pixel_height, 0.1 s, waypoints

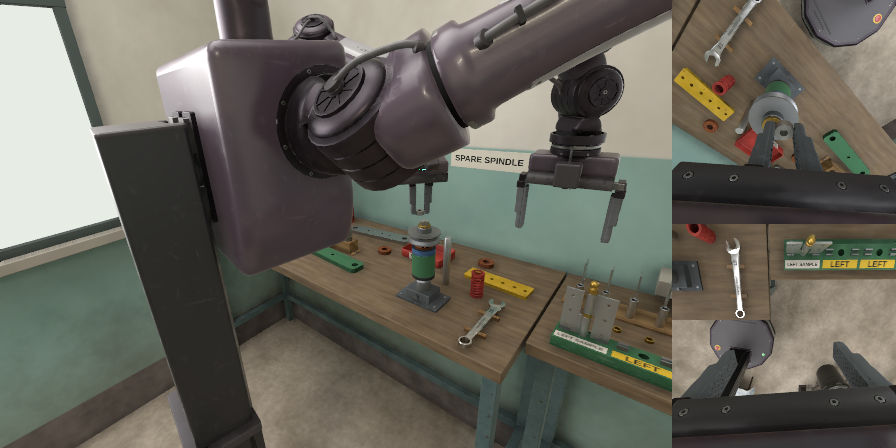R 353 243 522, 0 100 0, 77 0 -64, 110. L 179 285 772, 2 99 14, -100 1 8, 20. Base. Camera 561, -3 37 93, 100 8 0

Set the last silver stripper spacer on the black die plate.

R560226318499500500500 L410204266498484499480 B500499500
